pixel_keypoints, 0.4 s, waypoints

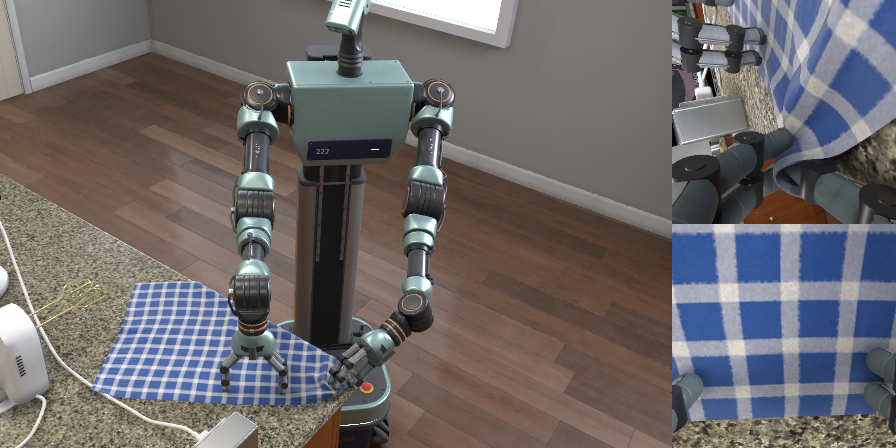R -174 346 1480, -3 90 44, 100 0 6, 100, tips 0 -59 145, 12 58 147, -12 58 147. L 4 340 1482, -75 61 -26, 36 70 61, 0, tips 0 7 145, 12 -3 147, -12 -2 147. Camera 2061, 6 -82 -56

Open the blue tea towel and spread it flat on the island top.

R417671500389740500448739500t500500500i500500500m500500500 L541676498504740504497721492t500519500i500479500m500478500
